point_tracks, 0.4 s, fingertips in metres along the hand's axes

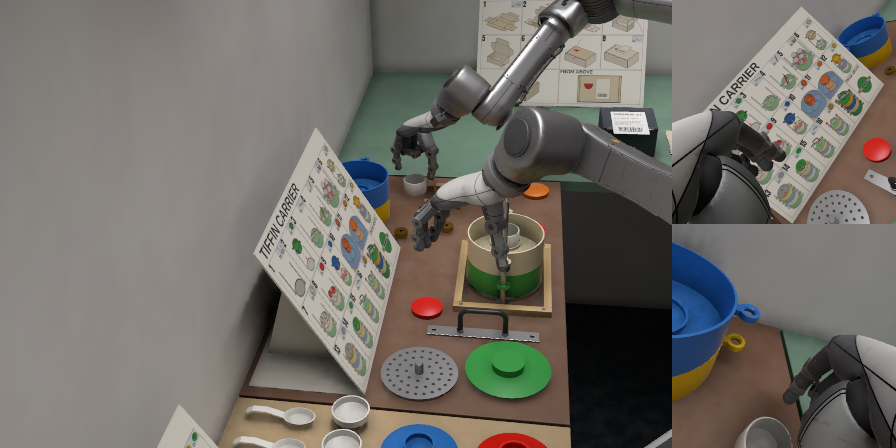R 170 -120 1864, 1 88 48, -75 -31 59, 45, tips 12 9 134, 16 93 136, 7 47 80, -11 43 71. L 188 35 1220, 7 85 53, 80 27 -53, 104, tips 9 10 133, 25 -112 135, 6 -113 135, -11 -113 131. Base. Camera 950, -7 -85 -53
0: (414.6, 116.7, 1.807)
1: (424.9, 172.3, 1.845)
2: (401.0, 164.2, 1.883)
3 thumb: (0.012, 0.009, 0.134)
4 index: (0.016, 0.093, 0.136)
5 middle: (0.007, 0.047, 0.080)
6 ring: (-0.011, 0.043, 0.071)
10: (466.9, 173.8, 1.157)
11: (505.1, 259.7, 1.187)
12: (428.7, 235.3, 1.253)
13 thumb: (0.009, 0.010, 0.133)
14 index: (0.025, -0.112, 0.135)
15 middle: (0.006, -0.113, 0.135)
16 ring: (-0.011, -0.113, 0.131)
base: (0.000, 0.000, 0.000)

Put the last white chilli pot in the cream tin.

0: (414.9, 125.7, 1.818)
1: (423.7, 180.3, 1.858)
2: (402.6, 173.0, 1.892)
3 thumb: (0.012, 0.013, 0.134)
4 index: (0.016, 0.085, 0.136)
10: (466.8, 173.9, 1.157)
11: (505.1, 259.8, 1.187)
12: (428.7, 235.3, 1.253)
